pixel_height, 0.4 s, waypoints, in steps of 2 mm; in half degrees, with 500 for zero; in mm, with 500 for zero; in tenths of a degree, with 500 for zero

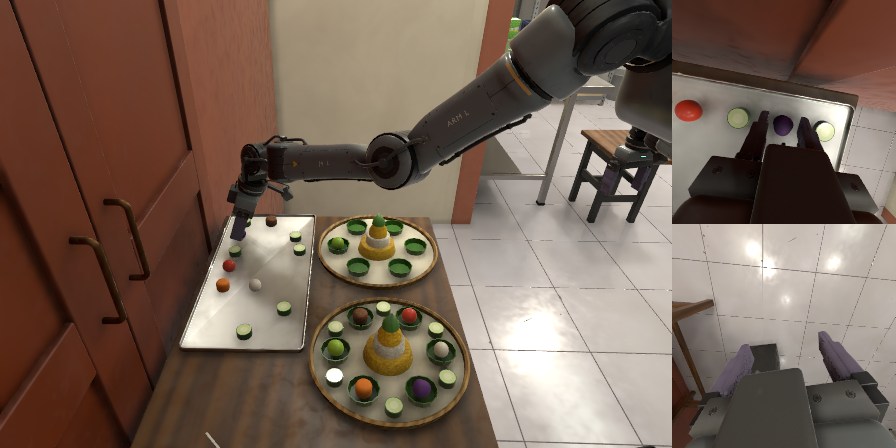R 817 611 1112, 0 100 0, 97 0 24, 94. L -244 624 917, -35 94 1, 2 0 100, 42. Base. Camera 1462, 0 55 83, 100 0 0

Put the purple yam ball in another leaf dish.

L238228419500500500484 B500500500
